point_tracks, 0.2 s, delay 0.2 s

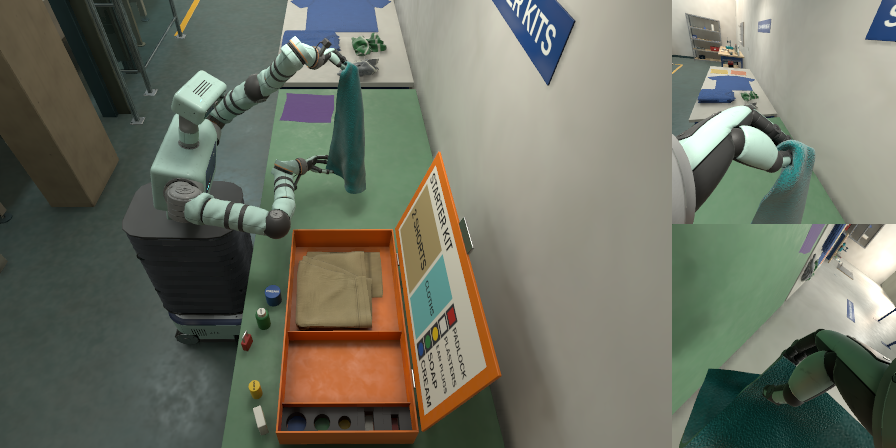R -18 -218 1633, 96 23 14, 8 -74 67, 29, tips 13 18 105, 18 59 105, 4 60 105. L 40 -492 1332, 81 40 42, -3 74 -67, 0, tips 11 -30 105, 18 -41 105, 3 -41 106. Base. Camera 1238, 0 -67 -74
0: (300.2, 158.7, 1.615)
1: (329.9, 170.8, 1.616)
2: (331.0, 162.5, 1.649)
3: (0.013, 0.018, 0.105)
4: (0.018, 0.059, 0.105)
5: (0.004, 0.060, 0.105)
10: (316.1, 44.9, 1.282)
11: (347.8, 68.5, 1.325)
12: (347.8, 65.4, 1.339)
13: (0.011, -0.030, 0.105)
14: (0.018, -0.041, 0.105)
15: (0.003, -0.041, 0.106)
base: (0.000, 0.000, 0.000)

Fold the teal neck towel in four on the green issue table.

0: (300.2, 158.7, 1.615)
1: (330.0, 169.8, 1.620)
2: (330.8, 163.5, 1.645)
3: (0.012, 0.024, 0.105)
4: (0.018, 0.051, 0.105)
5: (0.004, 0.054, 0.105)
10: (316.1, 44.9, 1.282)
11: (347.7, 68.5, 1.325)
12: (347.8, 65.4, 1.339)
13: (0.020, -0.073, 0.077)
14: (0.014, -0.013, 0.087)
15: (0.005, -0.025, 0.095)
